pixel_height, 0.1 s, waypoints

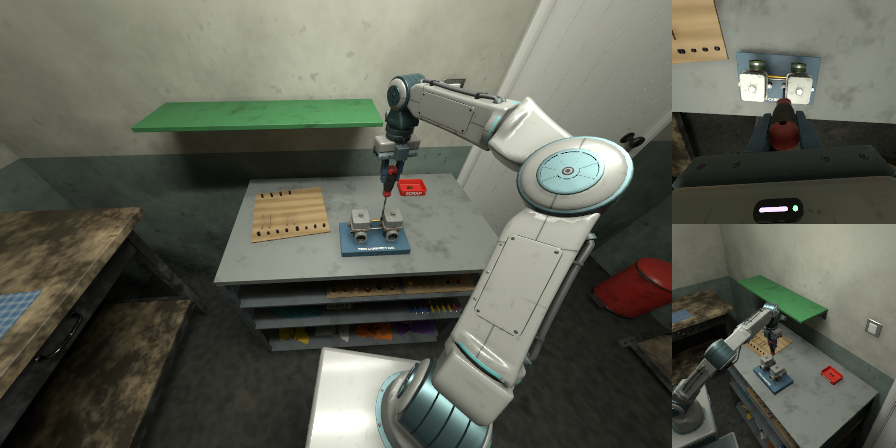R 160 382 562, 0 100 -2, 98 0 20, 31. Camera 673, 0 72 69, 100 0 0

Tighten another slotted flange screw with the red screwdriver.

R389177289500557500492
